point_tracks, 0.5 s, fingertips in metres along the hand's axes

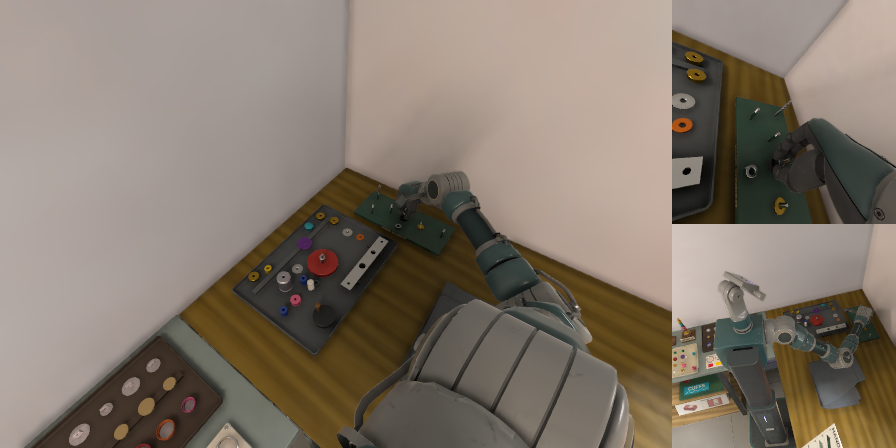R 204 -33 887, 1 62 78, -32 -74 59, 4, tips 15 36 124, 24 55 126, 6 55 126, -10 43 56, -22 42 51. Base. Head -46 48. Camera 683, 0 -67 -75
0: (412.1, 181.9, 0.793)
1: (406.3, 214.7, 0.880)
2: (402.5, 208.8, 0.894)
3 thumb: (0.015, 0.036, 0.124)
4 index: (0.024, 0.055, 0.126)
5 middle: (0.006, 0.055, 0.126)
6 ring: (-0.010, 0.043, 0.056)
7 little: (-0.022, 0.042, 0.051)
base: (0.000, 0.000, 0.000)
head: (-0.797, 0.838)

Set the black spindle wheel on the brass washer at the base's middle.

0: (411.9, 182.2, 0.793)
1: (408.1, 218.1, 0.872)
2: (400.4, 206.0, 0.901)
3 thumb: (0.015, 0.023, 0.124)
4 index: (0.024, 0.070, 0.126)
5 middle: (0.006, 0.074, 0.125)
6 ring: (-0.010, 0.041, 0.062)
7 little: (-0.022, 0.041, 0.054)
